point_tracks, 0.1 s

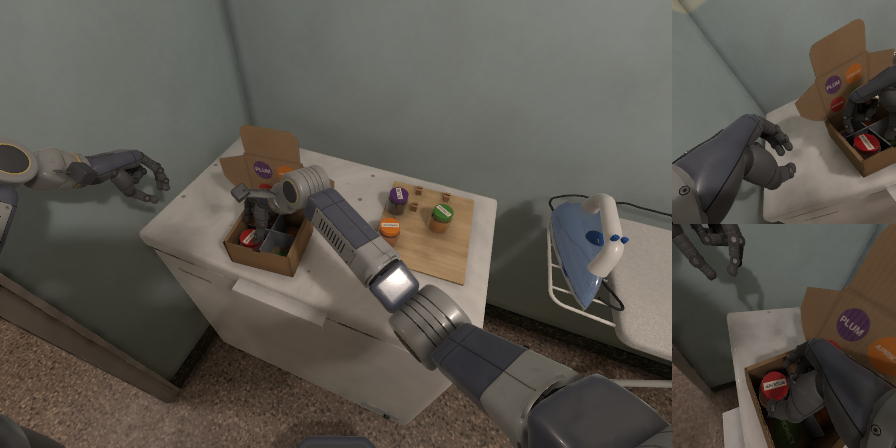R -195 9 722, -38 73 57, -45 -68 58, 37, tips 15 12 124, 15 83 125, 6 44 74, -10 40 66, -22 39 59. L -374 -68 649, 25 52 82, -28 85 -45, 17, tips 15 -31 124, 24 -63 126, 6 -63 125, -10 -40 66, -22 -39 59. Base. Head 0 49. Camera 658, 0 -65 -76
0: (263.8, 185.4, 0.654)
1: (254.6, 235.4, 0.705)
2: (247.5, 218.5, 0.738)
3: (0.015, 0.012, 0.124)
4: (0.015, 0.083, 0.125)
5: (0.006, 0.044, 0.074)
6: (-0.010, 0.040, 0.066)
7: (-0.022, 0.039, 0.059)
10: (106.5, 149.7, 0.550)
11: (150.9, 197.7, 0.640)
12: (160.4, 183.4, 0.657)
13: (0.015, -0.031, 0.124)
14: (0.024, -0.063, 0.126)
15: (0.006, -0.063, 0.125)
16: (-0.010, -0.040, 0.066)
17: (-0.022, -0.039, 0.059)
base: (0.000, 0.000, 0.000)
head: (0.001, 0.863)

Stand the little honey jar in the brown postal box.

0: (278.7, 186.4, 0.638)
1: (270.3, 238.5, 0.690)
2: (261.4, 219.1, 0.727)
3: (0.015, 0.006, 0.124)
4: (0.015, 0.087, 0.125)
7: (-0.021, 0.039, 0.060)
10: (106.7, 149.6, 0.550)
11: (150.9, 197.8, 0.640)
12: (160.5, 183.3, 0.657)
13: (0.015, -0.030, 0.124)
14: (0.023, -0.063, 0.126)
15: (0.007, -0.063, 0.126)
16: (-0.010, -0.040, 0.065)
17: (-0.021, -0.039, 0.059)
head: (0.002, 0.861)
